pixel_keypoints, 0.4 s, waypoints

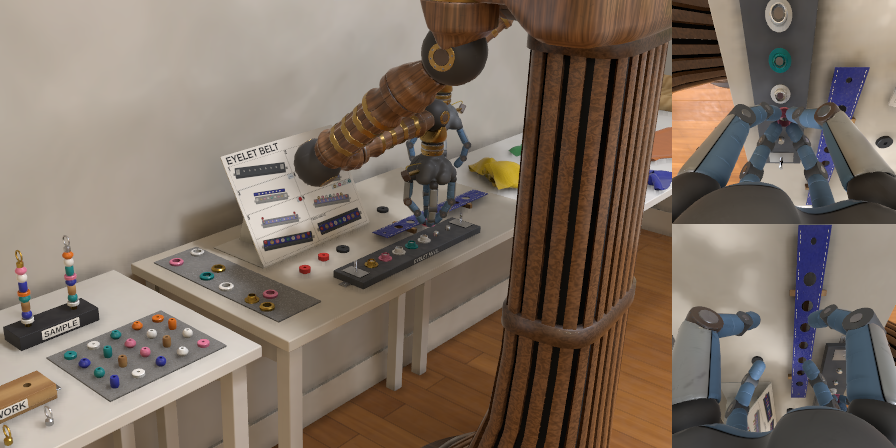R 301 -184 2599, -1 93 37, 3 37 -93, 96, tips 0 -58 179, 58 0 178, 0 58 178, -58 0 178. L 249 -17 2347, -1 93 37, -100 1 -4, 15, tips 0 18 178, 19 0 180, 0 -17 179, -18 0 180. Base. Camera 942, 1 -93 -38

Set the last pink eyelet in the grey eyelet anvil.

R602348500597399498602415502t500500500m500500500r500500500 L602431510596494510604494510t500495498i490501495m498506497r509500495 B500500500
